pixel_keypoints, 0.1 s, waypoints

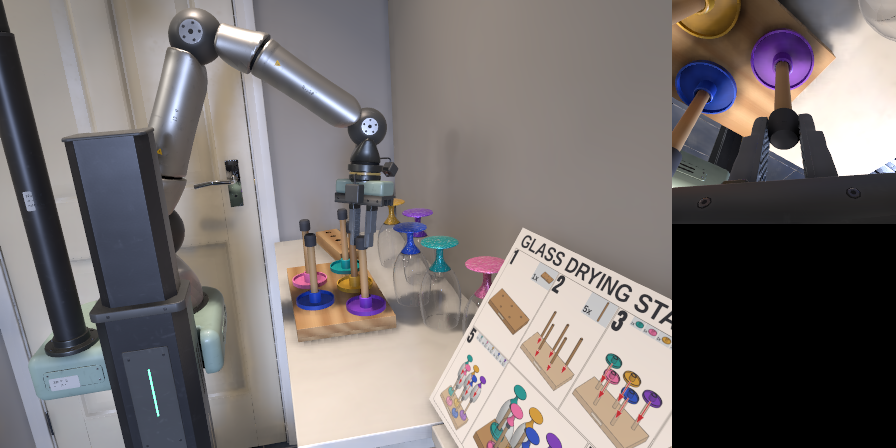R 52 32 974, -4 99 13, 81 11 -58, 23. Base. Camera 489, -8 -96 -28

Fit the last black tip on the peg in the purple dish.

R528434500513519504537525496 B499500500
